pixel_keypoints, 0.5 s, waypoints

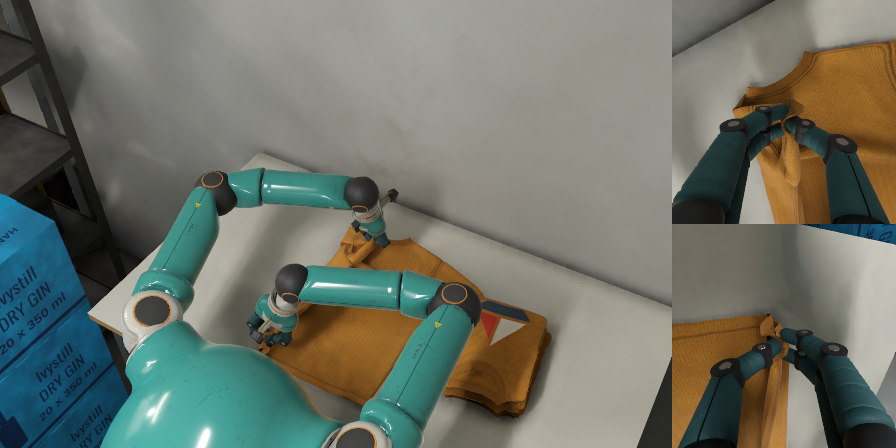R -149 234 1606, -30 53 79, -81 -58 8, 0, tips 0 -10 145, 12 3 147, -12 1 146. L 89 28 1768, 16 38 91, 61 69 -39, 0, tips 0 9 145, 12 -3 146, -12 -4 146. Camera 1327, -5 -72 -70

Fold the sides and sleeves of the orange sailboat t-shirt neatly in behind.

R443630501433671501426663501t500529483i500477486m500478487 L534494504542528503537518503t500472483i500523487m500522488
